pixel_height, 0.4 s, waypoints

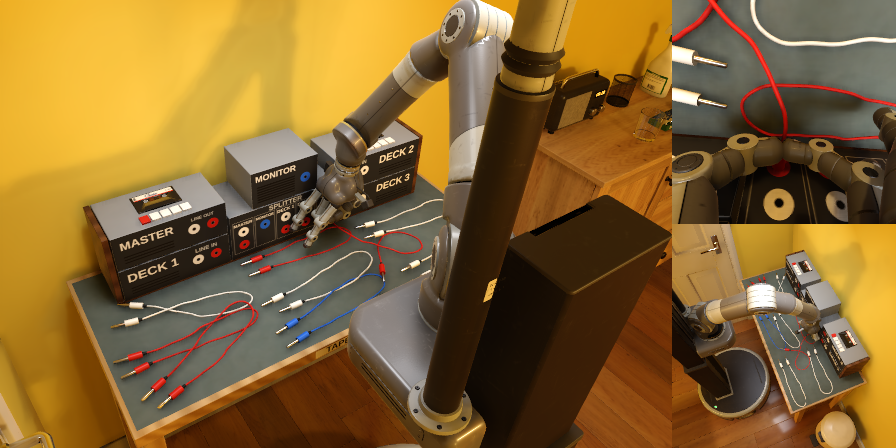R 31 946 1179, -15 98 11, -78 -5 -62, 0, tips 0 -12 157, 30 97 175, 0 6 159, -30 97 175. Camera 996, 3 63 78, 100 -4 0

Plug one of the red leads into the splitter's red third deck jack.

R332220050500500500528t500484502i500523485m500519501r500523485
